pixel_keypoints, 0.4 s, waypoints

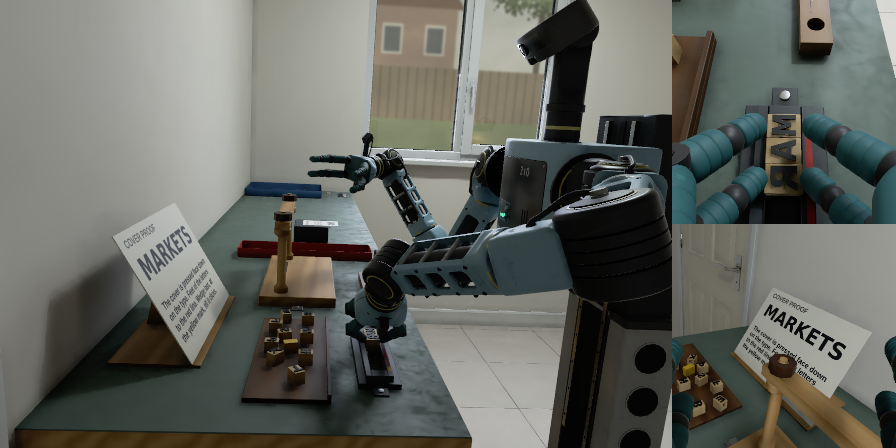R -4 -118 1213, -65 19 -74, -75 -34 57, 112, tips 19 -66 131, 19 66 131, -19 66 131, -19 -66 131. L 65 183 909, -7 53 84, 100 3 6, 19, tips 19 18 131, 19 -18 131, -19 -18 131, -19 18 131. Base. Camera 403, 5 -98 -19

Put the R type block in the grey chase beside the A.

R528416500519436500477413500 L545613501550655501520654500t500509500i500491500m500494498r500506498 B500500500
